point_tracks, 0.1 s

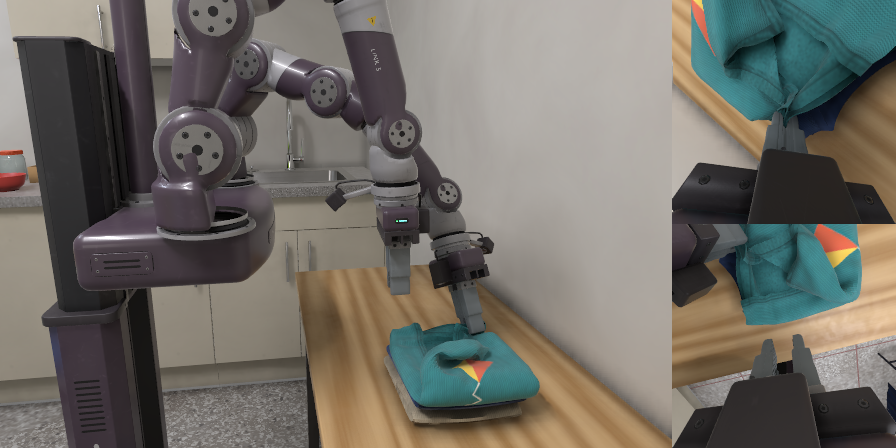R 94 89 717, 6 97 24, 3 24 -97, 22. L 228 169 790, 21 96 -21, -36 28 89, 5. Base. Camera 421, -1 -97 -23
0: (395.0, 203.9, 0.689)
1: (395.3, 276.8, 0.737)
2: (399.7, 286.7, 0.697)
10: (452.9, 254.9, 0.815)
11: (467.2, 325.4, 0.801)
12: (476.4, 324.1, 0.779)
base: (0.000, 0.000, 0.000)

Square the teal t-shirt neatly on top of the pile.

0: (396.3, 205.4, 0.663)
1: (397.9, 280.1, 0.713)
2: (402.6, 290.9, 0.673)
10: (452.8, 254.8, 0.815)
11: (468.0, 325.1, 0.799)
12: (475.4, 324.1, 0.781)
